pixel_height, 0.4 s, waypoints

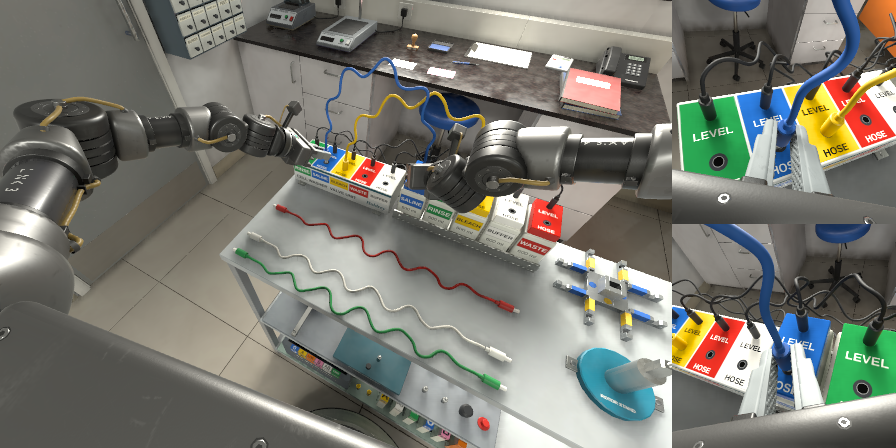R 200 456 523, 1 58 82, 100 0 -1, 14. L -33 504 651, 68 57 45, 55 0 -83, 14. Base. Camera 613, 0 78 63, 100 0 0

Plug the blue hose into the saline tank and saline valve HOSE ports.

R420176138500500500486 L323158089500500500486 B500500500
